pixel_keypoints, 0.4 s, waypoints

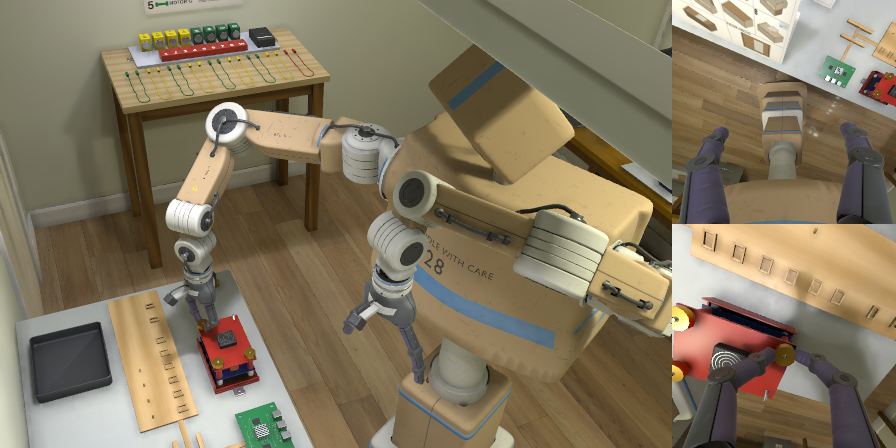R -304 225 1586, -5 77 63, -68 -49 55, 19, tips 0 -17 146, 0 19 147. L 76 207 1129, -5 78 62, -75 -44 50, 126, tips 0 75 146, 0 -74 147. Base. Camera 2095, 5 -78 -62

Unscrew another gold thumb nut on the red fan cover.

R364589501369656497365635504t500495500i500505500 L553608500512652500581723500 B500500500
